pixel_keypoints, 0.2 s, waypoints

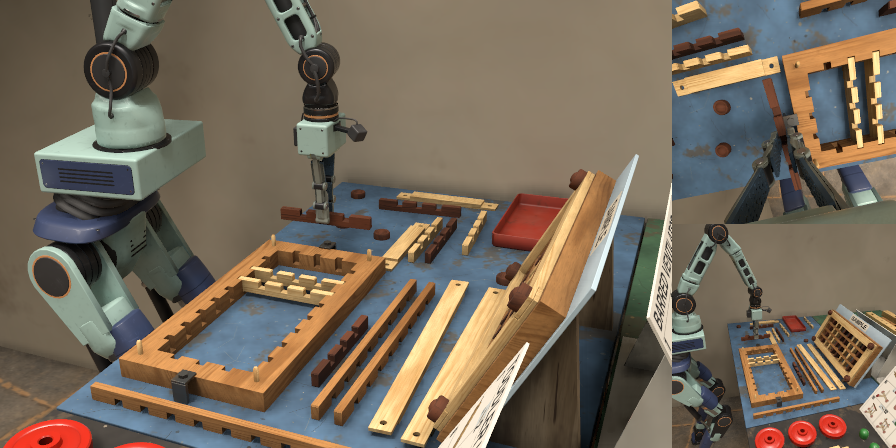R -21 -25 1524, 3 92 39, -37 37 -85, 11. Base. Camera 658, -3 -92 -38

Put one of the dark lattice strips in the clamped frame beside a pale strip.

R477401470481490468477496473
